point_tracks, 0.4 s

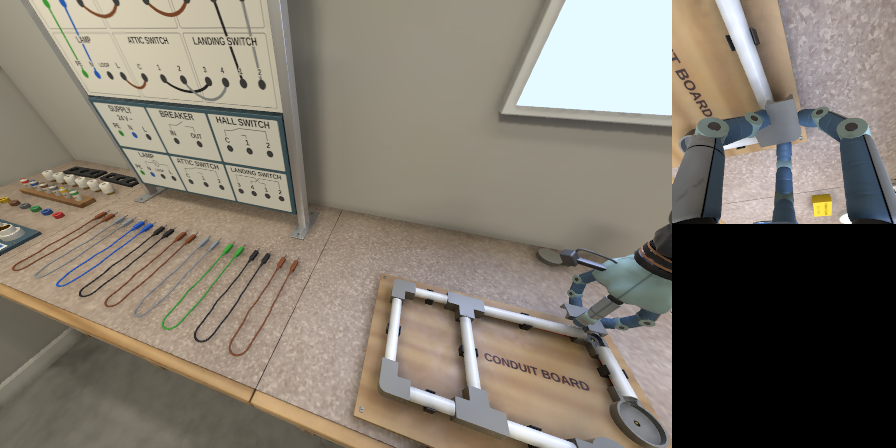R 488 177 434, 0 76 65, 88 -31 35, 31, tips 0 -23 146, 21 12 146, -21 12 146. Base. Camera 483, 0 -76 -65
0: (642.0, 276.9, 0.356)
1: (580.3, 320.4, 0.425)
2: (593.2, 308.4, 0.443)
3: (0.000, -0.023, 0.146)
4: (0.021, 0.012, 0.146)
5: (-0.021, 0.012, 0.146)
base: (0.000, 0.000, 0.000)

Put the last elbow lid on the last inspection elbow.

0: (667.6, 294.4, 0.339)
1: (601.5, 335.4, 0.410)
2: (610.6, 326.0, 0.423)
3: (0.000, -0.014, 0.142)
4: (0.011, 0.006, 0.142)
5: (-0.010, 0.006, 0.142)
